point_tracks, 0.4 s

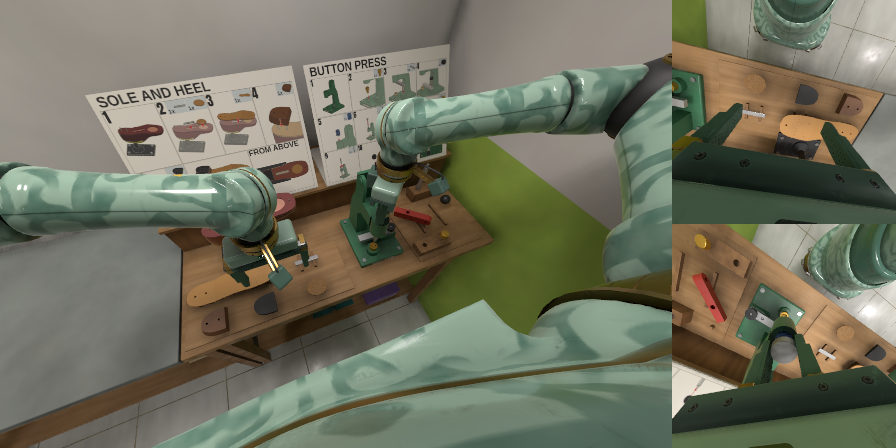R 107 -27 514, 0 58 81, -41 74 -53, 31. L -121 93 451, 0 58 81, -94 29 -20, 110. Base. Camera 601, 0 -59 -81
0: (392.6, 171.0, 0.416)
1: (385.1, 203.6, 0.527)
2: (378.4, 219.5, 0.500)
10: (258.0, 237.4, 0.353)
11: (241.9, 280.0, 0.438)
12: (305.9, 258.6, 0.464)
base: (0.000, 0.000, 0.000)

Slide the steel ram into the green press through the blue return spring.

0: (393.2, 168.8, 0.412)
1: (386.4, 200.0, 0.527)
2: (377.7, 220.7, 0.492)
10: (258.0, 237.6, 0.353)
11: (241.9, 280.1, 0.438)
12: (305.9, 258.7, 0.464)
